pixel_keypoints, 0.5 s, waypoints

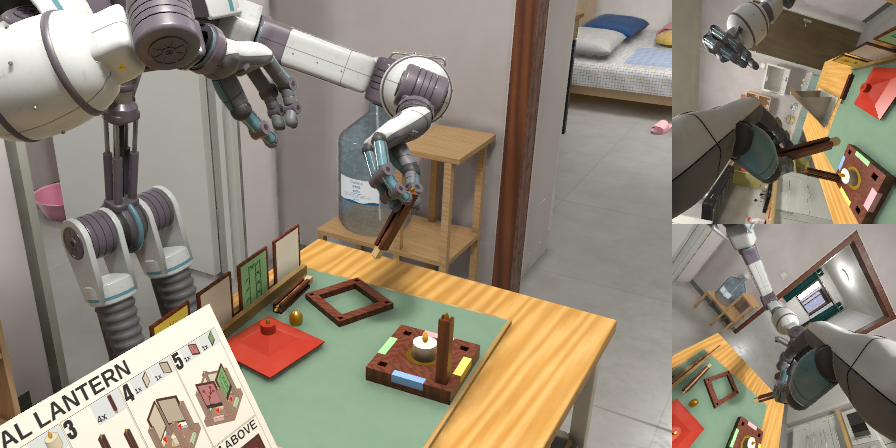R -89 -145 1138, 44 77 47, 38 -63 68, 26, tips 22 35 153, 33 81 154, 9 81 155. L 112 -42 1237, 25 89 -38, 73 9 68, 11, tips 22 -41 153, 34 -73 154, 9 -73 154. Base. Camera 734, -1 -91 -41

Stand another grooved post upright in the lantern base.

R387234371386380367416365367t500500500i500500500m500500500 L566478449624552461618559465t504466486i497516493m498517492 B500500500
